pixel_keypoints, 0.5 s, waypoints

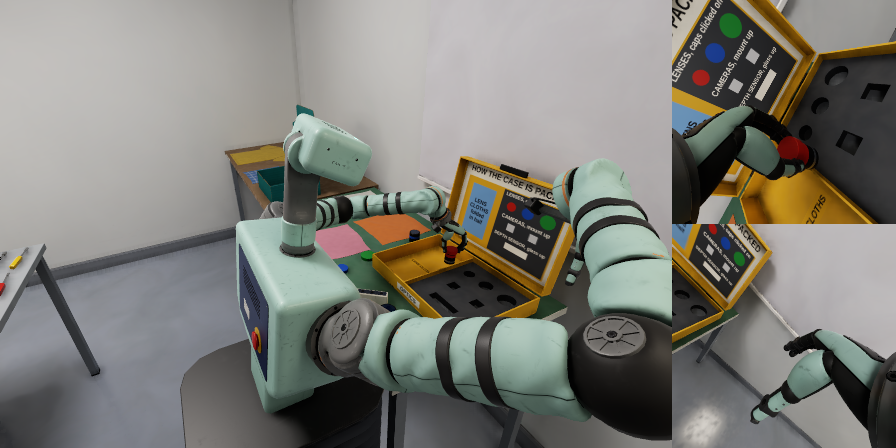R 441 84 611, 4 89 46, 90 -23 36, 81, tips 13 -10 103, 18 89 104, 3 90 105. L 378 83 1140, -1 86 50, -99 5 -10, 31, tips 13 -16 105, 18 -59 105, 4 -61 105. Base. Camera 1556, -4 -89 -46

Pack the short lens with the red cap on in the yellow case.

R772477499731584499768558499 L643497508630545508640544509t502471490i499518494m500512496 B500500500
